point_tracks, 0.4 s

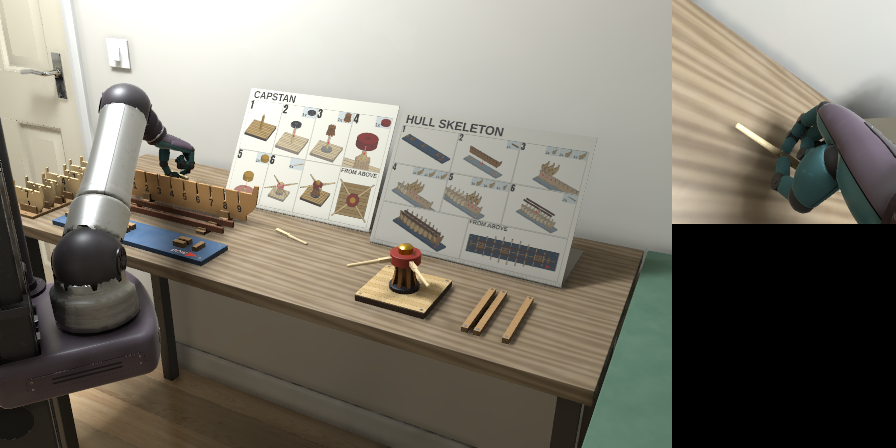R -417 -122 1822, 9 94 32, 72 -29 63, 0, tips 18 36 106, 19 55 108, 6 44 68, -10 40 60, -21 40 54. Base. Camera 1439, -1 -92 -40
0: (172.3, 133.5, 1.783)
1: (176.6, 178.4, 1.815)
2: (183.0, 176.6, 1.828)
3: (0.018, 0.036, 0.106)
4: (0.019, 0.055, 0.108)
5: (0.006, 0.044, 0.068)
6: (-0.010, 0.040, 0.060)
7: (-0.021, 0.040, 0.054)
base: (0.000, 0.000, 0.000)

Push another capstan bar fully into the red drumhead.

0: (188.2, 123.7, 1.691)
1: (192.2, 171.2, 1.724)
2: (199.1, 169.5, 1.735)
3: (0.018, 0.040, 0.105)
4: (0.019, 0.052, 0.106)
5: (0.006, 0.044, 0.065)
6: (-0.010, 0.040, 0.059)
7: (-0.021, 0.041, 0.053)
